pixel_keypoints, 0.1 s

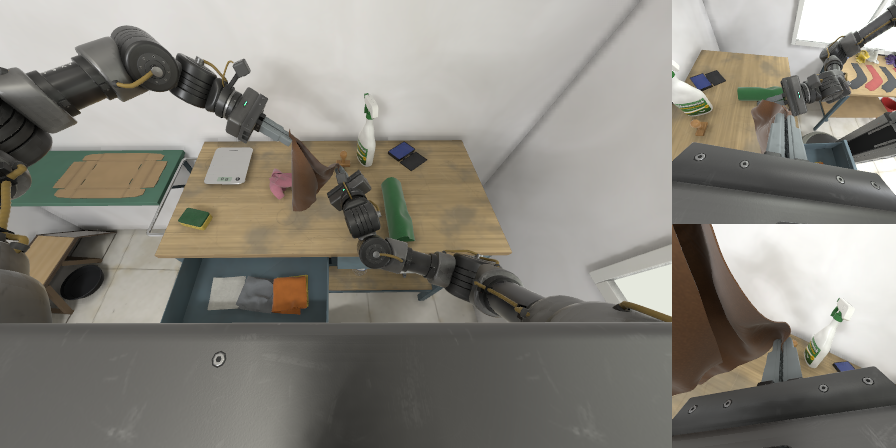R 12 -160 677, -24 -73 64, 79 -53 -30, 2. L -117 -204 536, 83 40 40, -19 87 -46, 2. Base. Head 0 59. Camera 1572, 0 -52 -86

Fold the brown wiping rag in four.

R516458488502423491506419495 L404320506448377505451371499
